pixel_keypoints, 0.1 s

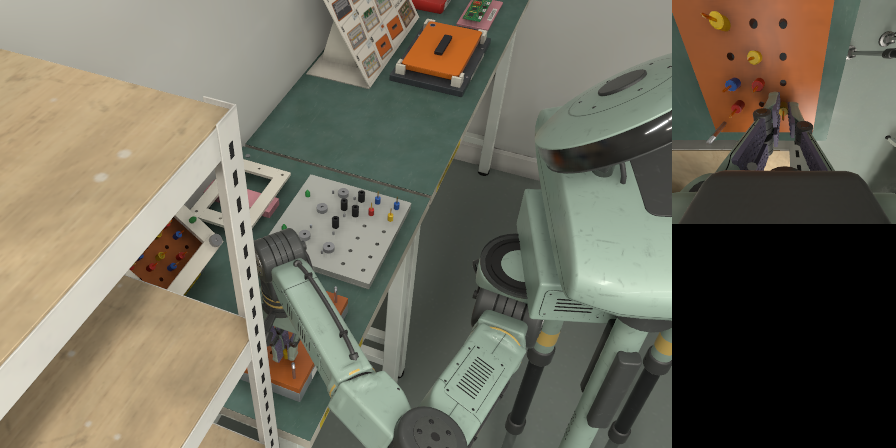R -87 221 1253, 0 71 71, 92 28 -28, 10. Base. Camera 1094, 0 -71 -71

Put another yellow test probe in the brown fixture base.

R446624503446684502456690504 B500500500
